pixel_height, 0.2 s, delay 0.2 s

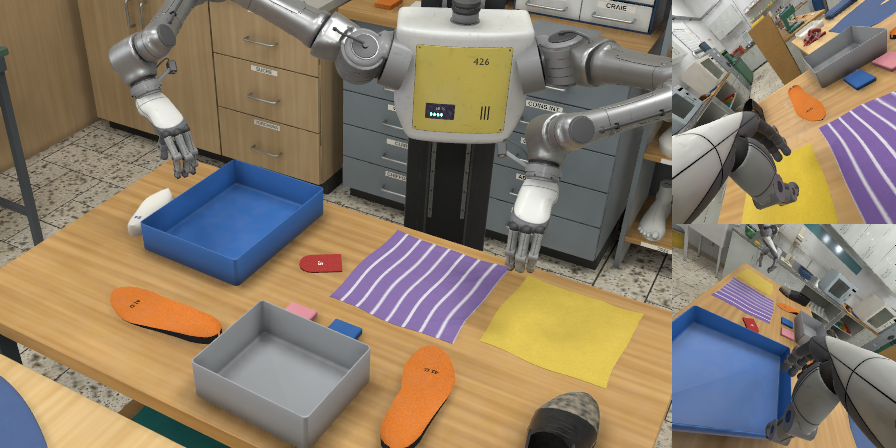R -337 867 1554, 0 100 -1, 64 -1 -77, 75, tips 11 5 134, 25 97 135, 6 97 135, -11 98 131. L 340 914 1274, 0 100 -1, 35 0 94, 40, tips 14 -22 134, 25 -78 136, 6 -78 135, -11 -79 131. Base. Camera 1051, 0 55 83, 100 0 0

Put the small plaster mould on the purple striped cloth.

R156159166501466501499t500500500i500500501m500500500r500500500 L531247140500512499489t500495500i500505499m500503500r500501500 B500500500
